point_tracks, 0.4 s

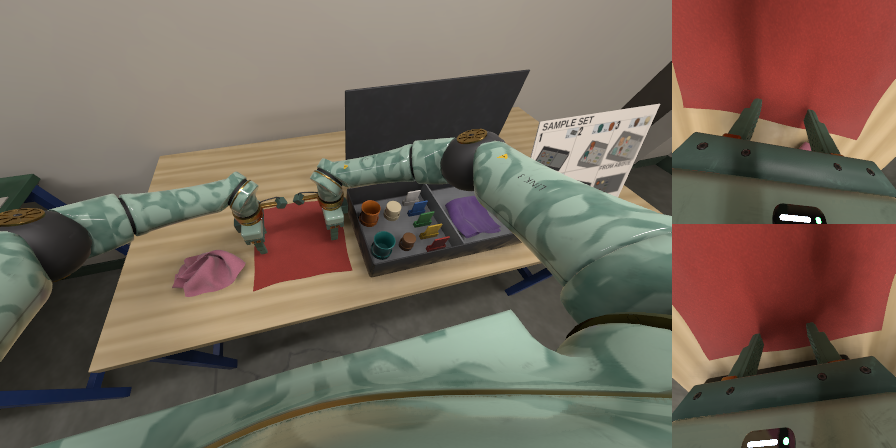R -13 10 699, 1 57 82, -22 -80 56, 61. L -220 50 674, 0 58 82, 21 80 -56, 60. Base. Head -14 55. Camera 607, 0 -57 -82
0: (329.8, 201.1, 0.601)
1: (333.7, 237.0, 0.676)
2: (328.3, 216.0, 0.722)
10: (249.6, 215.4, 0.576)
11: (262.3, 251.1, 0.651)
12: (261.5, 228.7, 0.696)
base: (0.000, 0.000, 0.000)
head: (-0.242, 0.961)

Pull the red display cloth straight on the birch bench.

0: (330.2, 204.0, 0.612)
1: (333.7, 239.0, 0.688)
2: (328.4, 218.2, 0.733)
10: (251.6, 217.9, 0.584)
11: (264.2, 252.5, 0.661)
12: (263.0, 230.3, 0.705)
